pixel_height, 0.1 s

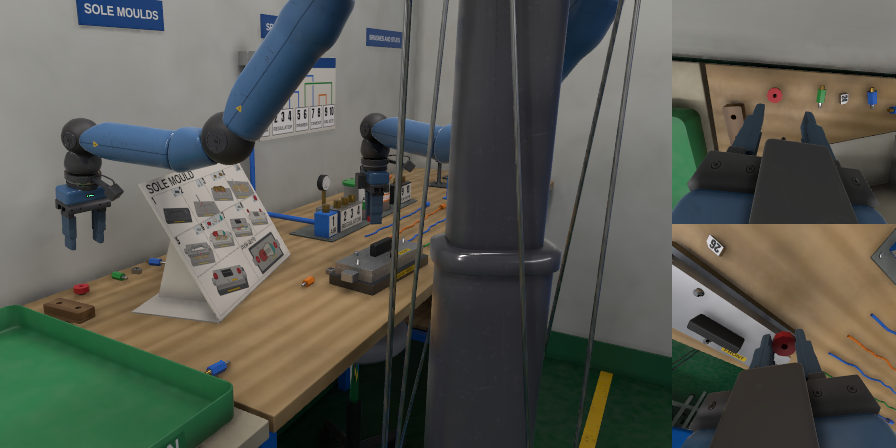R 97 366 1385, 0 100 0, -23 0 97, 31. L -532 357 1152, -13 99 11, 60 -1 80, 52. Base. Camera 477, 0 27 96, 100 -1 0

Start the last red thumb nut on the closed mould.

R373216111500500500485 L079257081500502500500 B500500500
